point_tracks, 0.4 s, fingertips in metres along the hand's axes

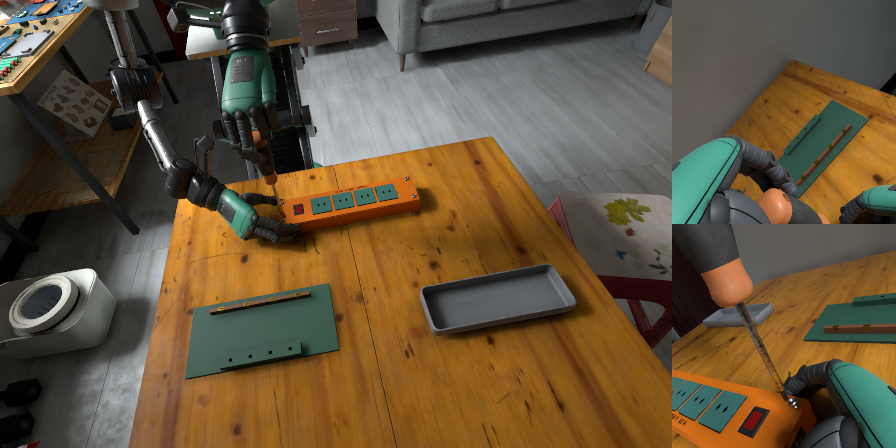R -103 -17 725, 83 6 55, 36 69 -62, 68, tips 16 6 124, 24 91 125, 7 89 125, -10 43 56, -22 42 51. L -126 -124 557, 15 65 74, 8 -76 65, 24, tips 14 -27 124, 23 -66 125, 6 -67 126, -10 -43 56, -21 -38 54. Base. Camera 1237, -10 -64 -77
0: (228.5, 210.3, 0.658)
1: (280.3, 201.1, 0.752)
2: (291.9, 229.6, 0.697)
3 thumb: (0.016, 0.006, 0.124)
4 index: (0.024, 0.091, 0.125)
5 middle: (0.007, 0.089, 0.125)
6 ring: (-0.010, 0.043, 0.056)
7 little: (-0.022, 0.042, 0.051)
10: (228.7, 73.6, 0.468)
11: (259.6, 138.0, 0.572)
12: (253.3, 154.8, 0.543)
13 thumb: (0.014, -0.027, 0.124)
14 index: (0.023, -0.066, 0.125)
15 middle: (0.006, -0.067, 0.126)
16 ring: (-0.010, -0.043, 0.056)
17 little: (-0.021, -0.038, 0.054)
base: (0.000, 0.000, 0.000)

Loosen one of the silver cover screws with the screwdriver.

0: (228.5, 210.2, 0.658)
1: (281.1, 203.2, 0.748)
2: (290.9, 226.9, 0.702)
3 thumb: (0.018, 0.036, 0.121)
4 index: (0.023, 0.075, 0.125)
5 middle: (0.006, 0.073, 0.123)
6 ring: (-0.010, 0.042, 0.056)
7 little: (-0.021, 0.041, 0.051)
10: (234.3, 72.2, 0.469)
11: (265.2, 141.0, 0.565)
12: (250.9, 149.9, 0.552)
13 thumb: (0.017, -0.054, 0.115)
14 index: (0.022, -0.054, 0.121)
15 middle: (0.006, -0.052, 0.120)
16 ring: (-0.011, -0.043, 0.055)
17 little: (-0.020, -0.038, 0.054)
